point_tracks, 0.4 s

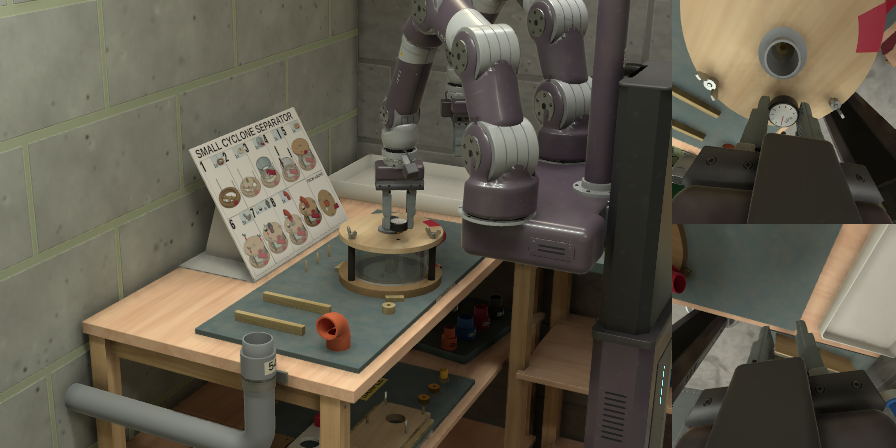R 283 -171 2437, 1 94 34, -1 -34 94, 30. L 126 -5 2148, 1 94 34, 100 -1 1, 35. Base. Camera 876, 0 -94 -34
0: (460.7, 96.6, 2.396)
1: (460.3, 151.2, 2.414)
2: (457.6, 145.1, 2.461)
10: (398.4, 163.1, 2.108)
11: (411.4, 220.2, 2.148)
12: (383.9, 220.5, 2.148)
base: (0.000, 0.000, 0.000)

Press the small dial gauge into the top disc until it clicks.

0: (460.9, 96.5, 2.396)
1: (460.4, 151.1, 2.414)
2: (457.8, 145.1, 2.461)
10: (398.5, 166.3, 2.111)
11: (409.0, 223.3, 2.152)
12: (386.4, 223.5, 2.151)
